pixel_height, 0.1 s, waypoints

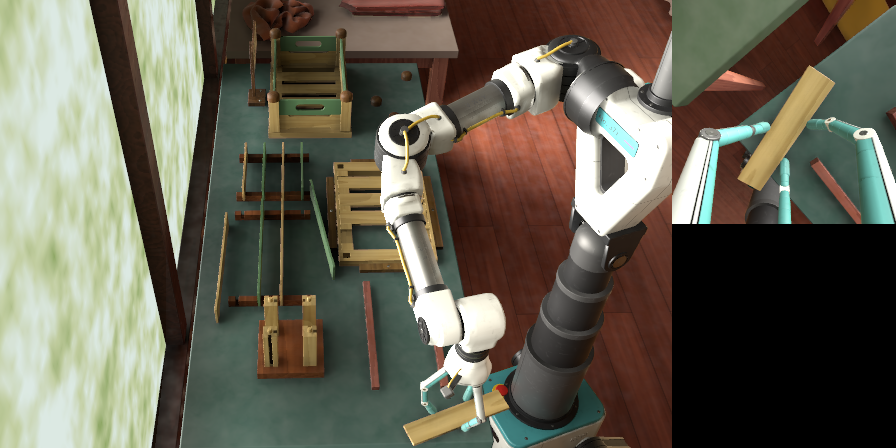R 266 1316 802, 0 100 -2, -43 1 90, 66, tips 0 -31 200, 36 24 199, -37 23 200. Base. Camera 1328, 2 71 71, 100 -2 0

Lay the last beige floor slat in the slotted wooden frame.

R462416011500476500498t500503500i501497500m500499499 B500499500
